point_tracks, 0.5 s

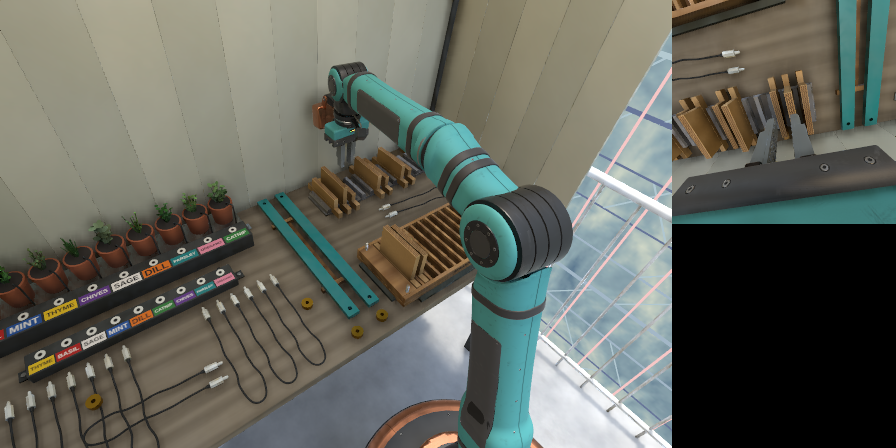R 26 -175 1084, -2 71 70, -82 39 -41, 19. Base. Camera 805, 3 -71 -70
0: (346.2, 120.6, 1.000)
1: (350.2, 157.2, 1.092)
2: (338.6, 161.7, 1.076)
base: (0.000, 0.000, 0.000)

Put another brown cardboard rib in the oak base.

0: (338.9, 144.1, 1.054)
1: (343.1, 177.1, 1.147)
2: (331.9, 181.7, 1.130)
